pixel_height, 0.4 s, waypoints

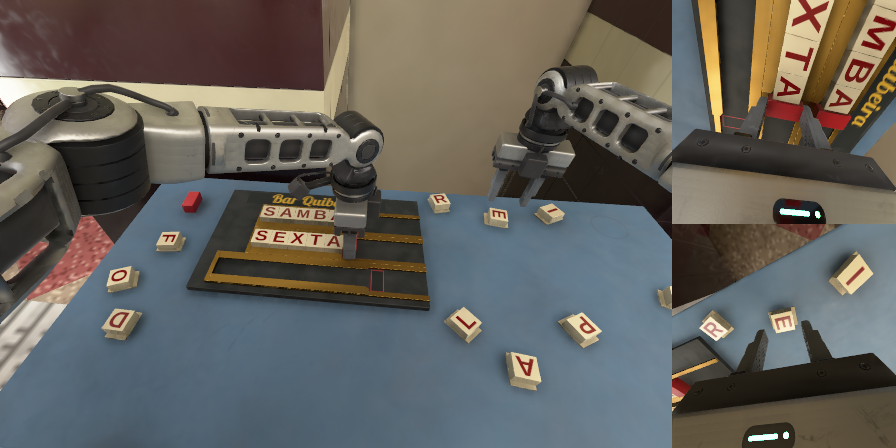R 337 403 466, 0 100 0, 96 0 -28, 48. L 26 433 377, 0 100 0, 10 0 99, 45. Base. Head 0 46. Camera 469, 0 72 70, 100 0 0

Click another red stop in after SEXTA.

R508196066500501500500 L349245022500498500489 B499500500
